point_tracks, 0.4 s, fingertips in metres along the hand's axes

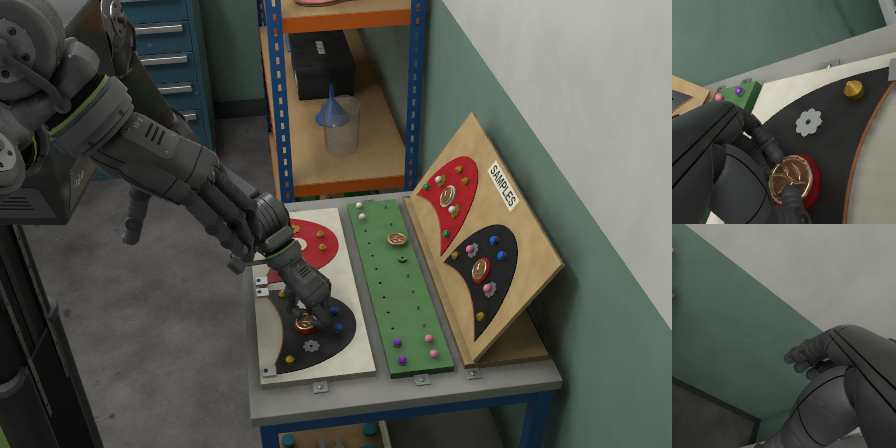R -121 9 619, 2 80 60, 100 1 -5, 81, tips 13 -10 103, 18 89 104, 3 90 105, -11 90 102, -24 88 86. L -49 171 1292, 3 80 60, -80 -34 49, 12, tips 14 -22 89, 15 -56 90, 6 -36 62, -8 -34 56, -18 -33 51. Base. Camera 923, -2 -80 -60
0: (166.3, 104.8, 0.547)
1: (129.6, 233.2, 0.622)
2: (249.5, 234.8, 0.617)
3 thumb: (0.013, -0.010, 0.103)
4 index: (0.018, 0.089, 0.104)
5 middle: (0.003, 0.090, 0.105)
6 ring: (-0.011, 0.090, 0.102)
7 little: (-0.024, 0.088, 0.086)
10: (302.9, 268.7, 1.220)
11: (299.5, 318.0, 1.300)
12: (314.0, 325.5, 1.284)
13 thumb: (0.014, -0.022, 0.089)
14 index: (0.015, -0.056, 0.090)
15 middle: (0.006, -0.036, 0.062)
16 ring: (-0.008, -0.034, 0.056)
17 little: (-0.018, -0.033, 0.051)
base: (0.000, 0.000, 0.000)

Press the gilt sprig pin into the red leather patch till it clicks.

0: (167.9, 104.9, 0.547)
1: (130.7, 233.2, 0.622)
2: (250.7, 235.0, 0.617)
10: (303.5, 273.7, 1.227)
11: (297.9, 321.1, 1.310)
12: (316.2, 330.8, 1.290)
13 thumb: (0.014, -0.017, 0.093)
14 index: (0.013, -0.064, 0.094)
15 middle: (0.006, -0.037, 0.062)
17 little: (-0.017, -0.033, 0.050)
